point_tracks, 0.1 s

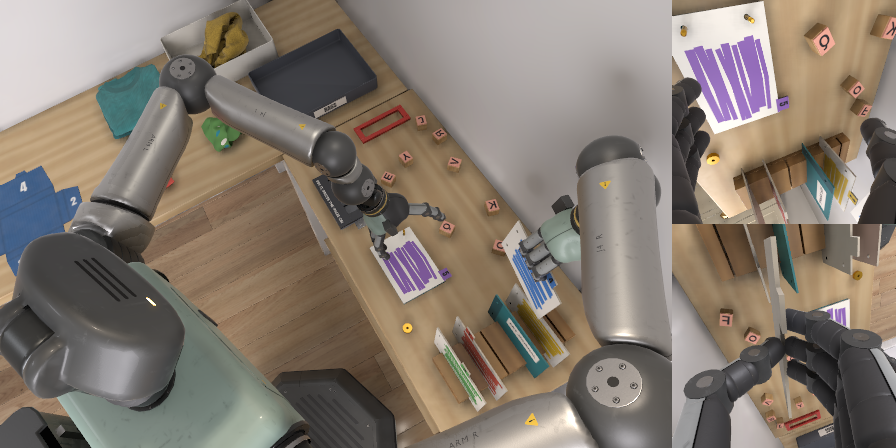R 353 65 850, -10 45 89, -95 22 -22, 0, tips 0 -8 143, 23 6 146, 0 7 146, -23 7 146. L 156 16 1051, 54 38 75, 81 -47 -35, 123, tips 0 72 145, 23 -69 147, 0 -69 146, -23 -69 147. Base. Camera 1892, -15 -45 -88
0: (578.1, 230.3, 0.743)
1: (545.7, 259.5, 0.852)
2: (535.7, 262.2, 0.847)
3: (0.000, -0.008, 0.143)
4: (0.023, 0.006, 0.146)
5: (0.000, 0.007, 0.146)
6: (-0.023, 0.007, 0.146)
10: (381.9, 208.1, 0.960)
11: (438.4, 214.8, 1.025)
12: (380.0, 245.9, 1.076)
13: (0.000, 0.072, 0.145)
14: (0.023, -0.069, 0.147)
15: (0.000, -0.069, 0.146)
16: (-0.023, -0.069, 0.147)
base: (0.000, 0.000, 0.000)

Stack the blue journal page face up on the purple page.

0: (568.5, 232.8, 0.754)
1: (529.3, 259.9, 0.863)
2: (519.6, 261.2, 0.857)
3: (0.000, 0.014, 0.131)
4: (0.023, -0.007, 0.140)
5: (0.000, -0.005, 0.140)
6: (-0.023, -0.005, 0.140)
10: (380.6, 207.3, 0.942)
11: (443.9, 214.0, 0.989)
12: (385.9, 243.7, 1.059)
14: (0.023, -0.068, 0.147)
